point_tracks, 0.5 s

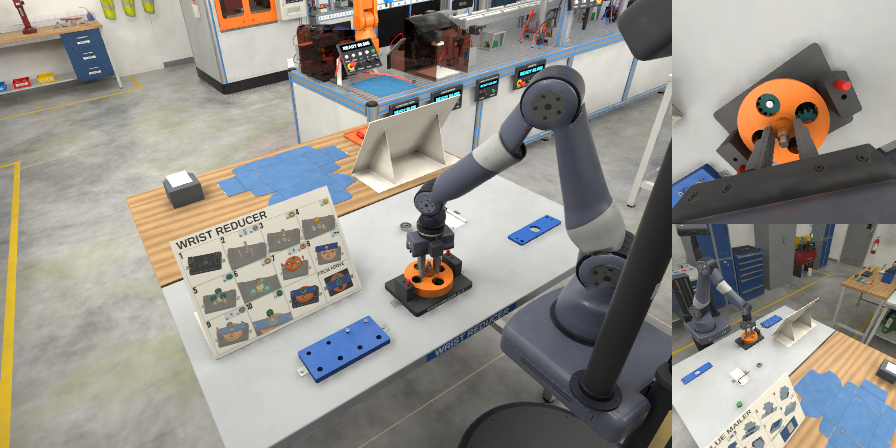R 246 122 1164, 9 82 56, 96 -21 16, 29. Base. Camera 834, -8 -83 -56
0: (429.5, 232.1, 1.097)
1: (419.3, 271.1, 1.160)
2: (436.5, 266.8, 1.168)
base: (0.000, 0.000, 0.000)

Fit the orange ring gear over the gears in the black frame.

0: (429.6, 232.7, 1.098)
1: (416.7, 272.3, 1.160)
2: (439.2, 266.8, 1.170)
